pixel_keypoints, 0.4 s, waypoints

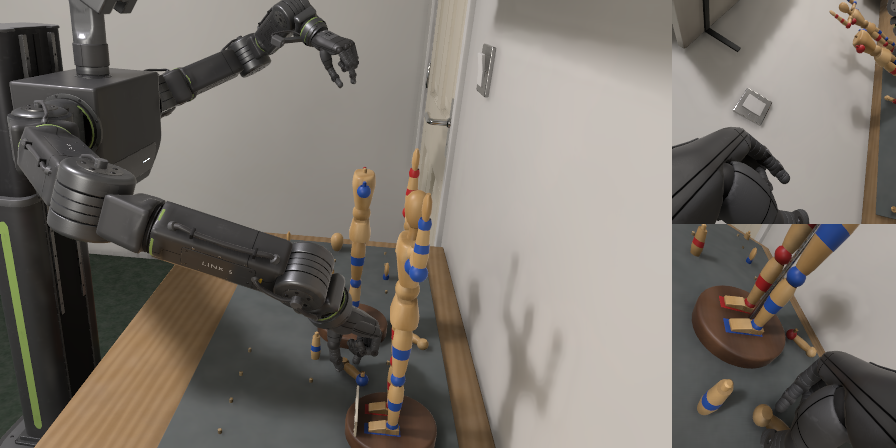R 19 208 847, -6 92 38, 80 -18 57, 10, tips 13 23 105, 13 55 106, 6 36 62, -8 34 56, -18 33 49. L 22 -312 1215, 36 88 31, -65 1 76, 17, tips 13 -19 104, 12 -60 105, 6 -37 62, -8 -33 55, -18 -33 50. Base. Camera 538, 6 -92 -38

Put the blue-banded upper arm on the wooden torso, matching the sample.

R516605503506710506516704500t500507500i501490500m500500500l500500500 L489205500502288502515283498t500499500i500500500m500500500l500500500 B500500500
